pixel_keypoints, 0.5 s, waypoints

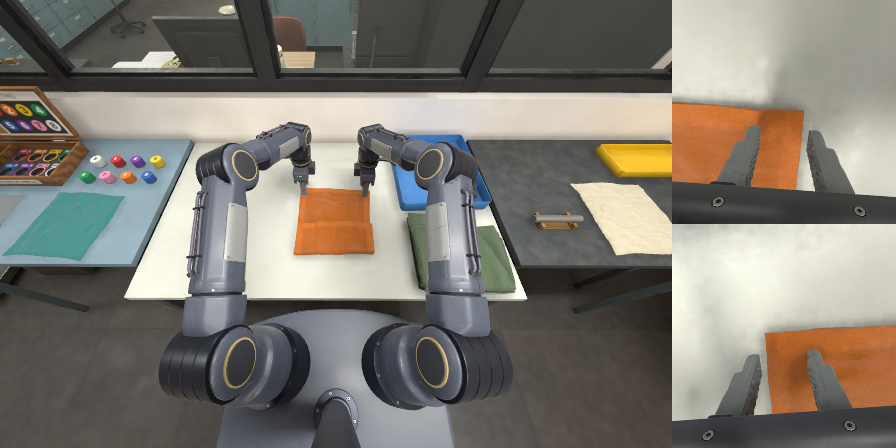R 107 -132 908, 0 58 81, -3 81 -58, 40. L -117 -140 911, 0 58 82, 3 -82 58, 41. Base. Head 0 58. Camera 1514, 0 -53 -85

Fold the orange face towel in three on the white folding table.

R530417523 L466413523470441520468458521 B500500500 E500500
